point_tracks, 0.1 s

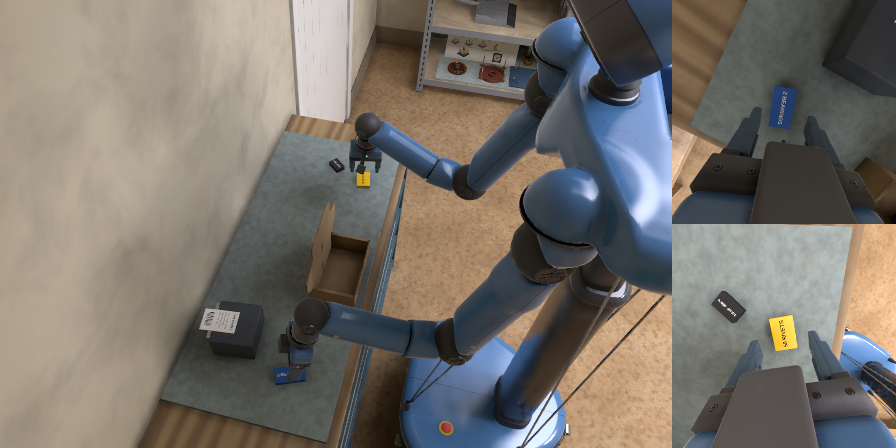R 90 -179 1747, 1 42 91, 100 2 -1, 67. L -107 333 1335, -25 63 73, -13 -77 62, 62. Base. Camera 1336, 0 -62 -78
0: (365.4, 145.4, 1.638)
1: (349.8, 165.9, 1.747)
2: (377.5, 166.4, 1.746)
10: (300.5, 337.5, 1.247)
11: (289.1, 345.9, 1.361)
12: (291.9, 377.7, 1.310)
base: (0.000, 0.000, 0.000)

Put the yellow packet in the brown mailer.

0: (364.9, 146.8, 1.642)
1: (349.5, 167.1, 1.751)
2: (377.1, 167.6, 1.750)
10: (300.5, 338.5, 1.252)
11: (289.1, 346.8, 1.365)
12: (292.0, 378.5, 1.314)
